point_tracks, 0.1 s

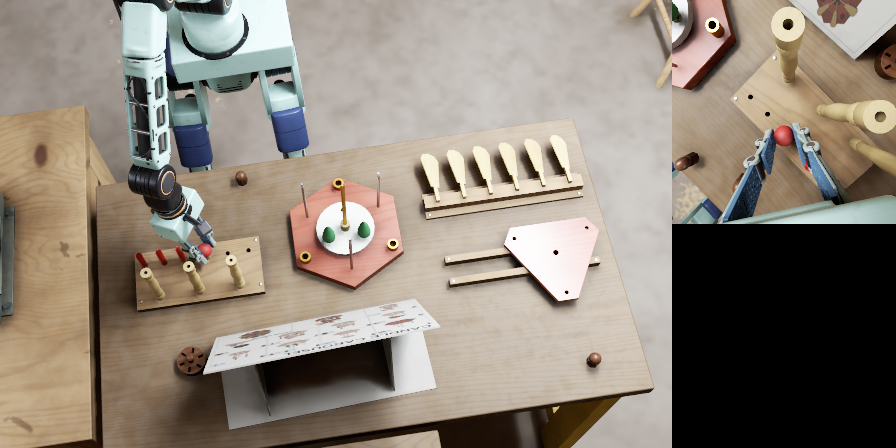R -280 51 1860, 20 48 86, -37 85 -38, 30. Base. Camera 1747, -4 -43 -90
0: (182.0, 220.1, 1.758)
1: (207.1, 237.4, 1.870)
2: (196.9, 257.6, 1.851)
base: (0.000, 0.000, 0.000)

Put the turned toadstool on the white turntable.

0: (181.5, 219.0, 1.753)
1: (203.6, 242.4, 1.859)
2: (199.5, 250.6, 1.852)
